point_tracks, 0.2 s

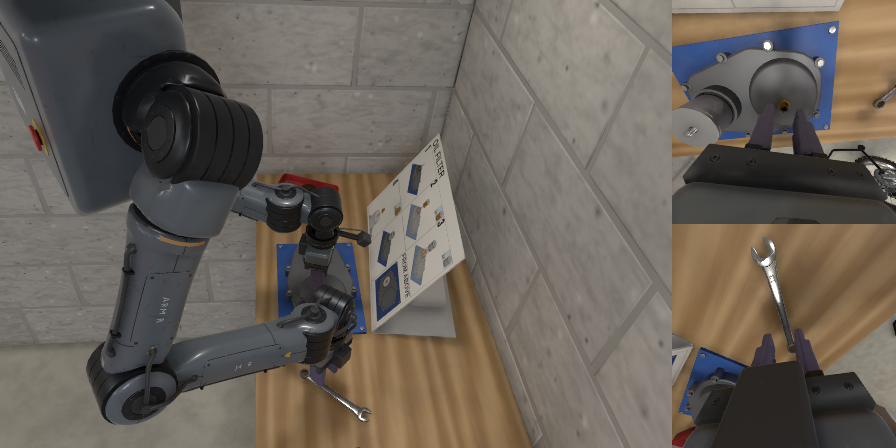R -23 296 1103, -7 72 69, -65 50 -58, 30. L -38 120 1229, -7 72 69, -21 67 -71, 28. Base. Camera 1879, 7 -72 -69
0: (327.2, 336.4, 1.020)
1: (331.8, 362.7, 1.117)
2: (315.3, 379.1, 1.088)
10: (320.9, 239.0, 1.146)
11: (315.4, 284.6, 1.212)
12: (320.5, 268.6, 1.246)
base: (0.000, 0.000, 0.000)

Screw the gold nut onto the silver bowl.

0: (327.3, 336.4, 1.020)
1: (331.9, 362.8, 1.117)
2: (315.3, 379.1, 1.088)
10: (320.5, 243.6, 1.156)
11: (315.1, 288.6, 1.222)
12: (320.2, 272.7, 1.256)
